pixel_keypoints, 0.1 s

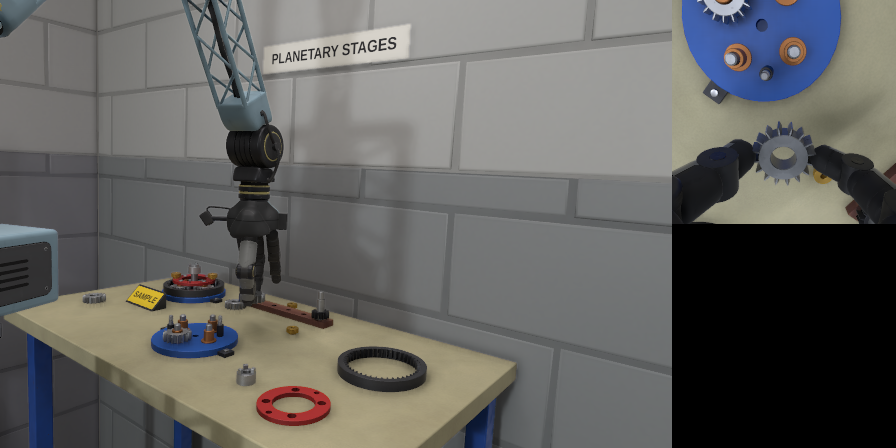R -164 127 972, -4 99 12, 4 -11 99, 42, tips 0 -34 176, 30 95 176, 0 31 177, -30 108 170. Base. Camera 348, 5 -99 -11

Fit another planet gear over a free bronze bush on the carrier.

R391505505385599513395591497t500520494i500500500m500471490r500501500 B500500500
